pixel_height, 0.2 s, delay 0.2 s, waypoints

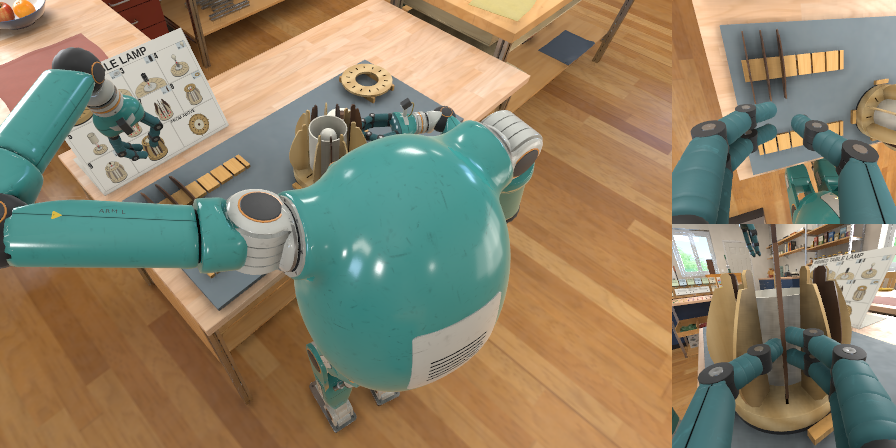R 91 813 895, -97 0 -25, -25 1 97, 0, tips 0 -8 145, 12 7 147, -12 8 146. L -383 659 672, 7 96 28, 81 -22 55, 13, tips 0 16 146, 12 -15 147, -12 -14 147. Base. Camera 953, 2 81 59, 100 -2 0

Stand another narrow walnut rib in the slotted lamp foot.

R361134131t500511495i500489495m500490496 L145144295t500500500i500500500m500500500 B500500500
